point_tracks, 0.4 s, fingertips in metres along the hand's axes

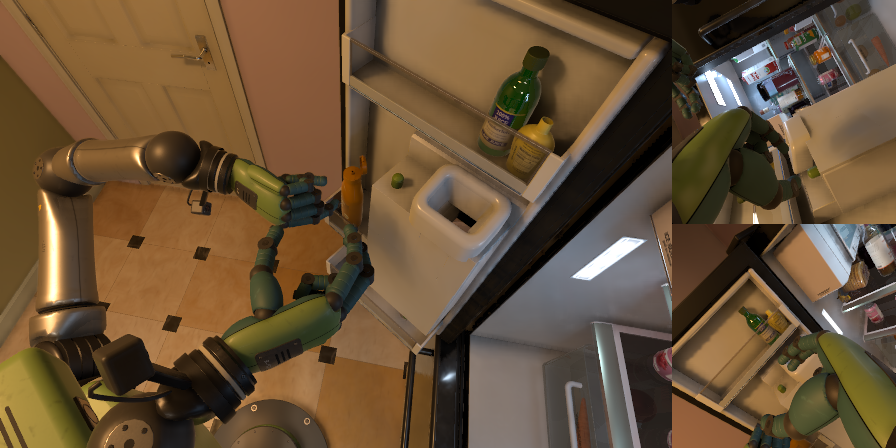R -24 16 390, 9 -76 65, 100 6 -7, 63, tips 15 8 125, 24 85 125, 7 85 125, -10 40 66, -21 40 59. L -16 -47 574, 88 -22 41, -42 -78 47, 17, tips 15 -24 124, 15 -70 126, 6 -43 74, -10 -40 66, -21 -39 59. Camera 1901, -2 -52 -86
0: (293.3, 351.0, 0.312)
1: (272.9, 235.7, 0.393)
2: (351.7, 240.4, 0.387)
3 thumb: (0.015, 0.008, 0.125)
4 index: (0.024, 0.085, 0.125)
5 middle: (0.007, 0.085, 0.125)
6 ring: (-0.010, 0.040, 0.066)
7 little: (-0.021, 0.040, 0.059)
10: (247.3, 208.2, 0.524)
11: (319.3, 183.2, 0.583)
12: (329.2, 201.3, 0.565)
13 thumb: (0.015, -0.024, 0.124)
14 index: (0.015, -0.070, 0.126)
15 middle: (0.006, -0.043, 0.074)
16 ring: (-0.010, -0.040, 0.066)
17 little: (-0.021, -0.039, 0.059)

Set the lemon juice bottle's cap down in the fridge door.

0: (293.2, 350.9, 0.312)
1: (273.1, 235.6, 0.393)
2: (351.6, 240.4, 0.387)
4 index: (0.024, 0.086, 0.125)
10: (231.6, 211.3, 0.520)
11: (305.8, 186.0, 0.579)
12: (315.3, 204.4, 0.561)
14 index: (0.015, -0.069, 0.126)
